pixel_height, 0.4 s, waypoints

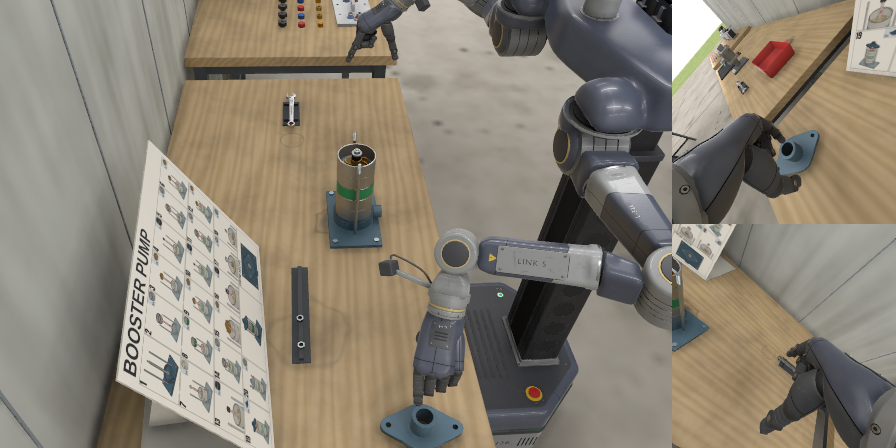R 105 705 1313, 0 100 0, -99 0 -15, 72, tips 15 -12 123, 15 105 124, 6 43 74, -10 40 66, -21 39 60. L 164 860 503, 0 100 1, 23 -1 97, 37, tips 15 -11 124, 15 -82 126, 6 -44 74, -10 -40 66, -21 -39 59. Base. Camera 959, 2 70 71, 100 -2 0

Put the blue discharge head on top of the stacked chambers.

R371056253t500500500i500500500m500500500r500500500l500499500 L427404085499486500501t500500500i500500500m500500500r500500500l500500500 B500500500
